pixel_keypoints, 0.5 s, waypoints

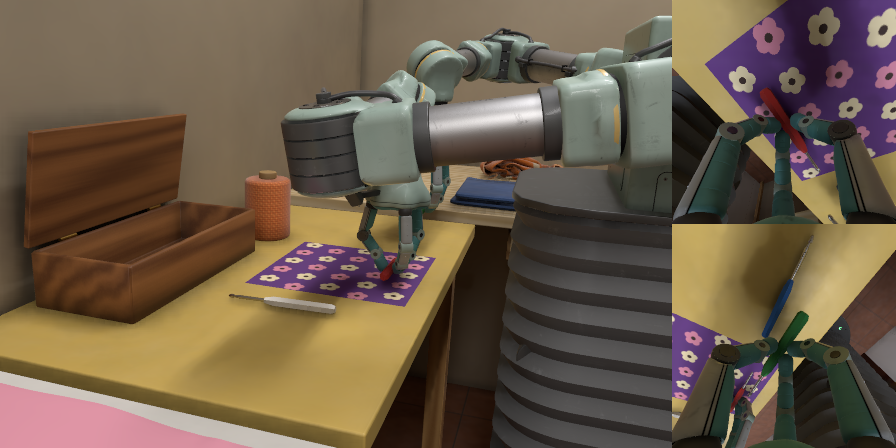R 160 -34 1122, -3 97 24, 95 11 -31, 10, tips 0 -17 146, 9 8 144, -8 7 143. L 88 60 945, -3 97 24, -95 -10 30, 11, tips 0 17 146, 9 -7 143, -9 -7 143. Base. Camera 316, 3 -97 -25

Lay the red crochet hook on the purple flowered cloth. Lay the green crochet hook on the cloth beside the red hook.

R592372499583470498593472501t500509496i494494496m506495496 L561448502550564501563566504t500491496i495505496m505506496 B500500500
